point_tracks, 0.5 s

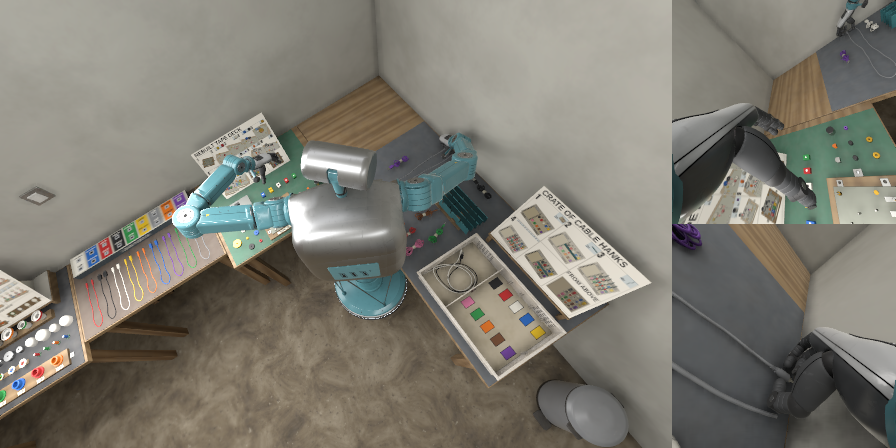R 577 -394 1646, 30 32 90, -35 -84 41, 11, tips 17 29 106, 17 65 108, 7 44 74. L -292 -237 1406, 17 37 91, -50 83 -24, 96, tips 15 12 123, 21 -106 124, 4 -106 125. Base. Camera 1450, -17 -37 -91
0: (444.9, 135.4, 1.538)
1: (445.9, 150.5, 1.639)
2: (442.9, 146.2, 1.652)
3: (0.017, 0.029, 0.106)
4: (0.017, 0.065, 0.108)
5: (0.007, 0.044, 0.074)
10: (259.8, 155.2, 1.296)
11: (263.1, 180.6, 1.392)
12: (277.3, 160.3, 1.420)
13: (0.015, 0.012, 0.123)
14: (0.021, -0.106, 0.124)
15: (0.004, -0.106, 0.125)
base: (0.000, 0.000, 0.000)

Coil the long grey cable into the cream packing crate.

0: (444.8, 135.5, 1.539)
1: (445.4, 150.0, 1.642)
2: (443.3, 146.9, 1.651)
3: (0.018, 0.034, 0.106)
4: (0.018, 0.057, 0.108)
10: (259.8, 155.2, 1.297)
11: (263.1, 180.6, 1.392)
12: (277.4, 160.3, 1.420)
